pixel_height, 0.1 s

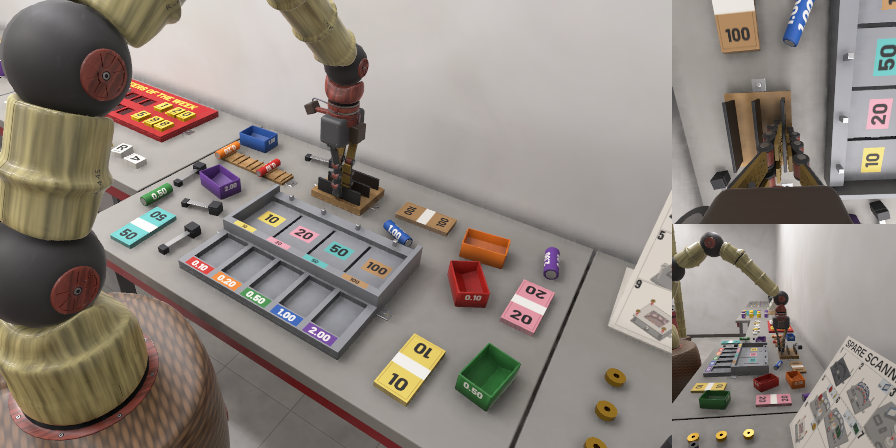R 32 596 932, 0 100 0, -57 0 -82, 4. Base. Camera 630, 2 60 80, 100 -4 0

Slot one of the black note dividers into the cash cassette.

R338185039500500500496 B500500500
